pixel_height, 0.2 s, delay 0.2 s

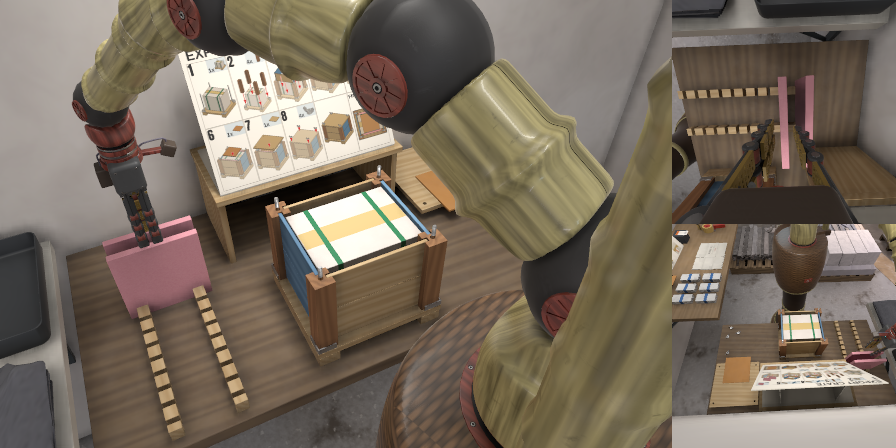R -382 698 772, 0 100 1, -43 -1 90, 31. Base. Camera 917, -2 67 74, 100 3 0

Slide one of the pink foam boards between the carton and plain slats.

R147228219 B500500500
